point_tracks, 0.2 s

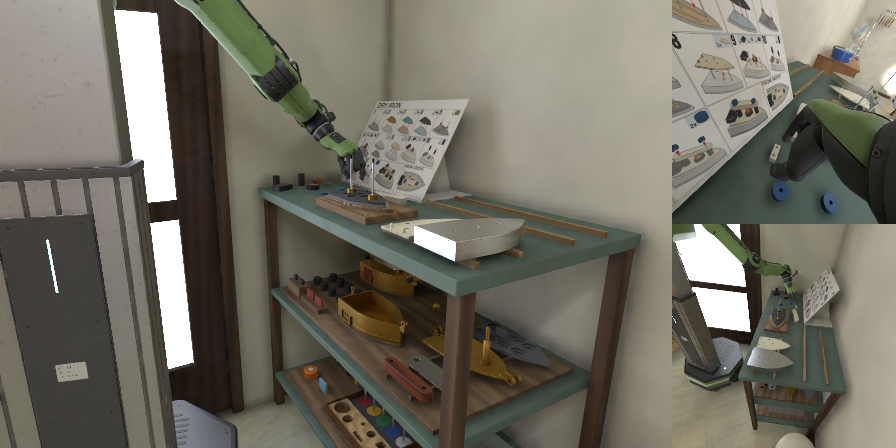R 54 -144 1295, 27 86 43, 69 14 -71, 25, tips 15 19 125, 15 74 125, 7 44 74, -10 40 66. Base. Camera 1050, -1 -97 -26
0: (342.9, 135.3, 1.243)
1: (348.0, 173.6, 1.311)
2: (359.0, 174.5, 1.279)
3: (0.015, 0.019, 0.125)
4: (0.015, 0.074, 0.125)
5: (0.007, 0.044, 0.074)
6: (-0.010, 0.040, 0.066)
base: (0.000, 0.000, 0.000)

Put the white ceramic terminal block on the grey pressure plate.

0: (347.6, 140.6, 1.241)
1: (352.3, 178.6, 1.308)
2: (363.5, 179.6, 1.276)
4: (0.015, 0.075, 0.125)
